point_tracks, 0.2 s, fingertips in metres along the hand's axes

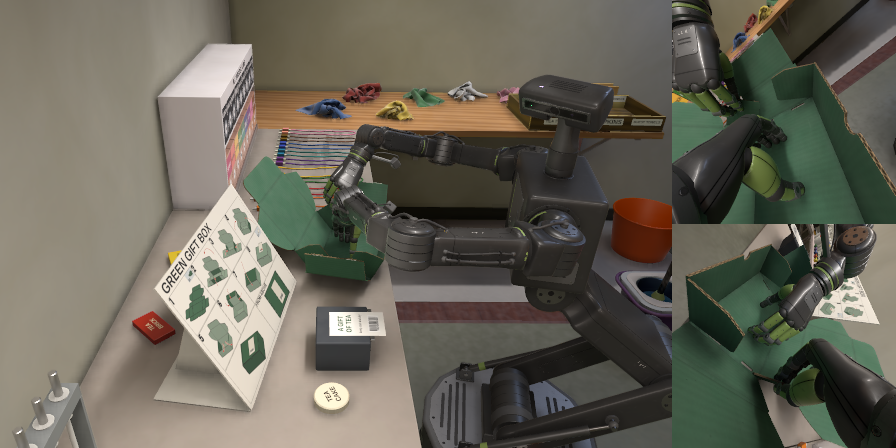R 4 -53 1592, -42 73 54, -26 47 -84, 0, tips 15 39 125, 21 52 126, 5 55 126, -13 47 122, -28 49 110. L 43 63 1510, -2 87 49, 0 49 -87, 69, tips 17 -3 124, 21 -85 125, 4 -89 125, -13 -89 121, -27 -91 108. Base. Camera 804, 2 -87 -49
0: (354.1, 172.6, 1.527)
1: (337.1, 203.3, 1.600)
2: (335.3, 206.3, 1.583)
3 thumb: (0.015, 0.039, 0.125)
4 index: (0.021, 0.052, 0.126)
5 middle: (0.005, 0.055, 0.126)
6 ring: (-0.013, 0.047, 0.122)
7 little: (-0.028, 0.049, 0.110)
10: (352.3, 207.4, 1.451)
11: (351.1, 254.5, 1.471)
12: (350.2, 237.6, 1.548)
13 thumb: (0.017, -0.003, 0.124)
14 index: (0.021, -0.085, 0.125)
15 middle: (0.004, -0.089, 0.125)
16 ring: (-0.013, -0.089, 0.121)
17 little: (-0.027, -0.091, 0.108)
base: (0.000, 0.000, 0.000)

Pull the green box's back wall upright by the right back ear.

0: (356.0, 174.0, 1.529)
1: (339.2, 204.6, 1.602)
2: (337.5, 207.7, 1.585)
3 thumb: (0.016, 0.054, 0.119)
4 index: (0.020, 0.044, 0.122)
5 middle: (0.005, 0.047, 0.122)
10: (352.6, 210.4, 1.456)
11: (351.4, 257.4, 1.474)
12: (350.5, 240.7, 1.552)
13 thumb: (0.015, -0.006, 0.124)
14 index: (0.021, -0.088, 0.126)
16 ring: (-0.012, -0.090, 0.121)
base: (0.000, 0.000, 0.001)
